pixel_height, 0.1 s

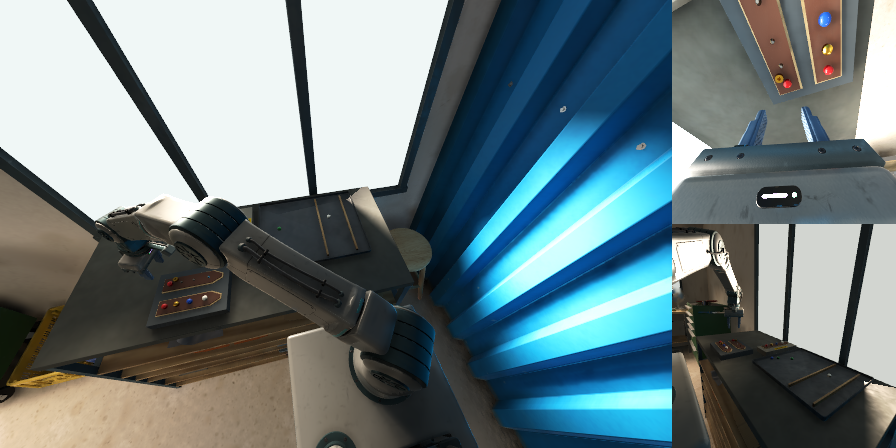R -574 633 346, -26 97 0, -2 0 -100, 50. Base. Camera 769, 0 77 64, 100 0 0

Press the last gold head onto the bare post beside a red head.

R153267136
